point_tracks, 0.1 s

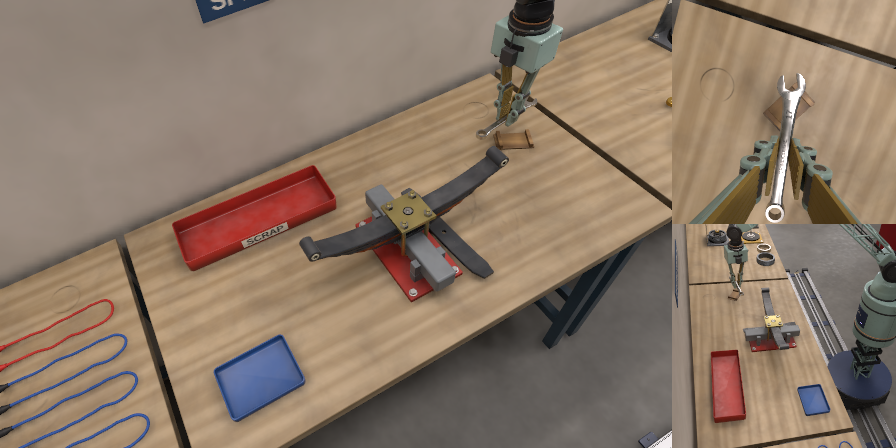R 436 -280 1213, 9 61 78, 61 59 -53, 16. Base. Camera 960, -9 -60 -79
0: (516.6, 71.8, 1.119)
1: (501.1, 109.2, 1.223)
2: (512.6, 115.9, 1.203)
base: (0.000, 0.000, 0.000)

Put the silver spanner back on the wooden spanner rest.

0: (522.2, 79.1, 1.151)
1: (510.3, 115.6, 1.252)
2: (514.4, 120.3, 1.239)
